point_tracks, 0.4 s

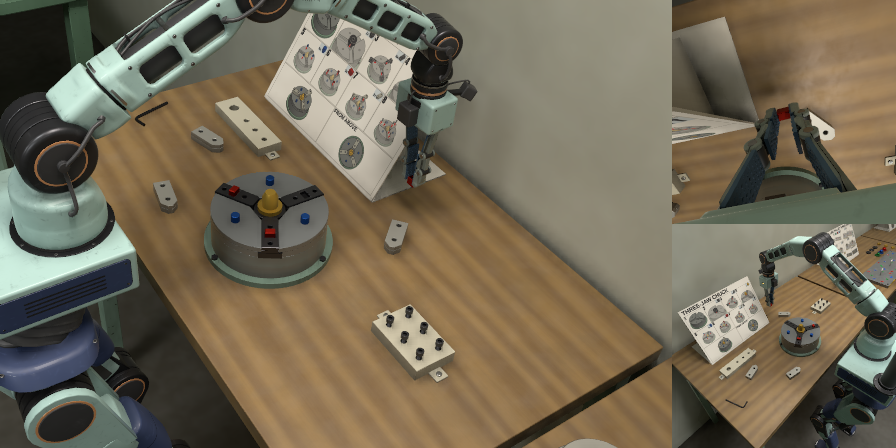R 148 -98 1561, -7 74 67, 58 57 -58, 17. Base. Camera 1049, 8 -75 -66
0: (422.5, 118.1, 1.481)
1: (407.4, 165.6, 1.571)
2: (420.0, 176.3, 1.550)
base: (0.000, 0.000, 0.000)

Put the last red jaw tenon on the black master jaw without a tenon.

0: (370.2, 107.3, 1.428)
1: (358.9, 158.7, 1.516)
2: (367.6, 166.6, 1.500)
